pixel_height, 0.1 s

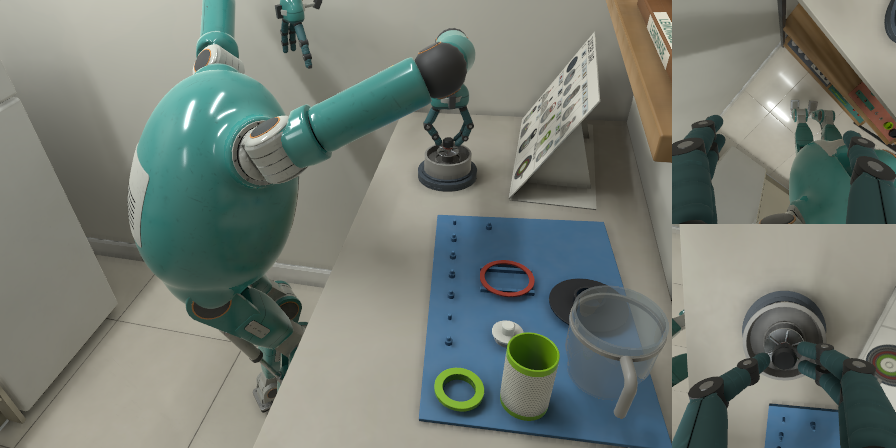R 217 659 1188, 0 100 -1, 100 0 -3, 30, tips 0 -24 145, 12 22 146, -12 23 146. L -147 489 1407, 0 100 0, 40 0 -92, 126, tips 0 75 145, 12 -74 147, -12 -74 147. Base. Camera 767, -6 60 80, 100 9 0

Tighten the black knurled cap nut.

R447138108500447501501t500500500i500500500m500500500 L297053278 B500500500
